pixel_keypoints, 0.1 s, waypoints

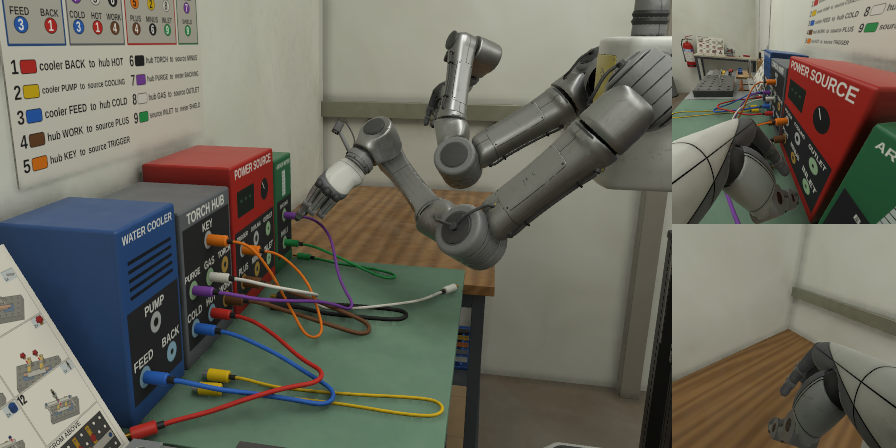R 263 -286 1832, -41 90 13, -21 -23 95, 18, tips 15 27 134, 16 75 136, 7 47 80, -11 43 71. L -70 -25 1400, -62 69 37, 24 -28 93, 10, tips 16 -32 134, 16 -69 136, 7 -47 79, -11 -43 71. Base. Camera 507, 0 -96 -27

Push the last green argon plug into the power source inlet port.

R611286500595347498589345503t500500500i500500500m500500500r500500499 L510399539478455539474461535t500500500i500499500m500500501r500500500 B500499500
